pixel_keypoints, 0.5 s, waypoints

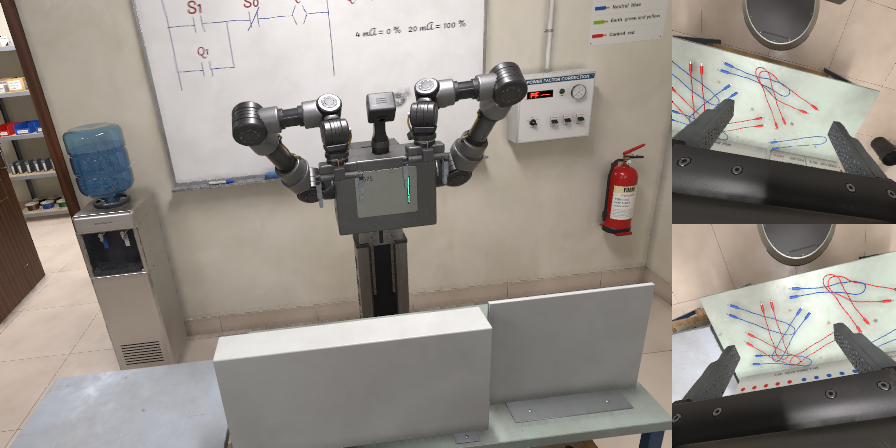R 16 -70 1469, 9 92 39, 99 -12 4, 110. L 278 -131 1516, 9 92 39, 99 -12 4, 110. Base. Camera 960, -9 -92 -39

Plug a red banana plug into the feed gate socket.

R501407500 L593387502607439507581447495 B500500500
